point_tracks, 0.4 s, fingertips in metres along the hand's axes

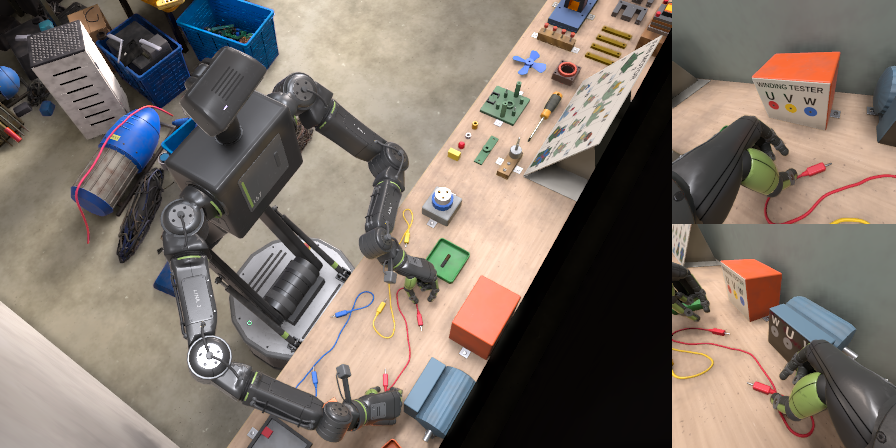R 120 404 1422, 11 0 99, 99 -1 -11, 11, tips 15 28 124, 15 65 125, 6 44 74, -10 41 66, -21 39 59. L 226 194 1523, 13 79 60, -99 15 2, 11, tips 15 -28 124, 15 -65 125, 6 -43 74, -10 -40 66, -21 -39 59. Base. Camera 1492, -10 -48 -87
0: (383.1, 404.3, 1.303)
1: (377.8, 389.1, 1.424)
2: (390.8, 389.4, 1.420)
3 thumb: (0.015, 0.028, 0.124)
4 index: (0.015, 0.065, 0.125)
5 middle: (0.006, 0.044, 0.074)
6 ring: (-0.010, 0.041, 0.066)
7 little: (-0.021, 0.039, 0.059)
10: (419.8, 262.8, 1.451)
11: (416.0, 298.3, 1.523)
12: (427.8, 296.5, 1.523)
13 thumb: (0.015, -0.028, 0.124)
14 index: (0.015, -0.065, 0.125)
15 middle: (0.006, -0.043, 0.074)
16 ring: (-0.010, -0.040, 0.066)
17 little: (-0.021, -0.039, 0.059)
base: (0.000, 0.000, 0.000)

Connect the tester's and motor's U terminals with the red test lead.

0: (382.3, 404.1, 1.302)
1: (377.0, 389.2, 1.423)
2: (390.0, 389.5, 1.420)
5 middle: (0.006, 0.044, 0.073)
7 little: (-0.021, 0.039, 0.060)
10: (419.3, 262.5, 1.451)
11: (415.5, 298.1, 1.522)
12: (427.3, 296.3, 1.522)
13 thumb: (0.015, -0.029, 0.124)
14 index: (0.015, -0.066, 0.125)
16 ring: (-0.010, -0.040, 0.067)
